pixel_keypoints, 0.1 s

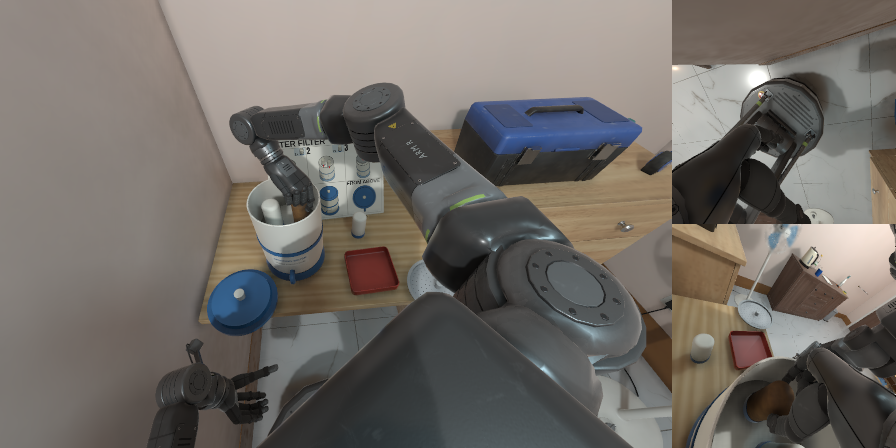R -96 -56 680, 1 65 76, 80 46 -40, 28, tips 14 16 124, 14 73 125, 6 45 63, -11 43 56, -22 42 51. L -174 408 642, 80 8 59, 34 -87 -35, 96, tips 15 12 123, 21 -106 124, 4 -106 125, -13 -107 122, -28 -104 102. Base. Head -39 50. Camera 735, 0 -65 -76

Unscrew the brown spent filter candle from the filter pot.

R458413501457460506470475496t500499500i500501500m500500500r500500500l500500500 L381760500437714500426758500 B500500500
